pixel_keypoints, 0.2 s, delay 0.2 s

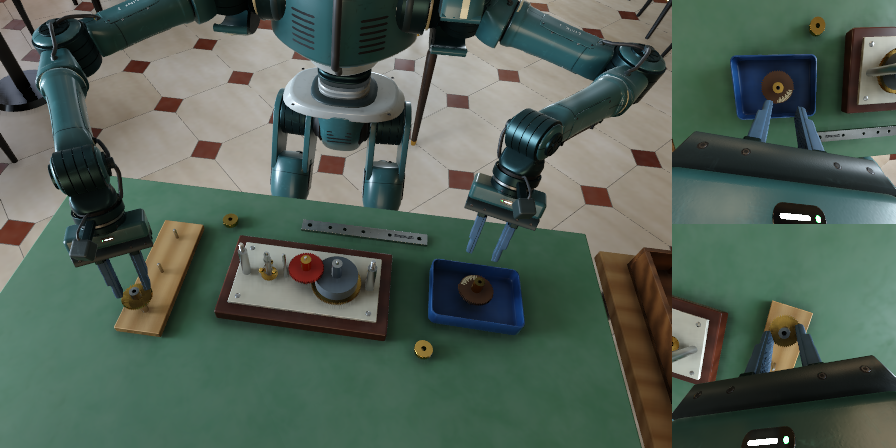R -332 99 737, 8 83 55, -93 27 -26, 32. L 251 42 769, -16 82 56, -92 -33 23, 32. Base. Camera 1586, 3 -63 -78

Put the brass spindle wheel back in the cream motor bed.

R271504511314587510281602511 L672445500 B500500500
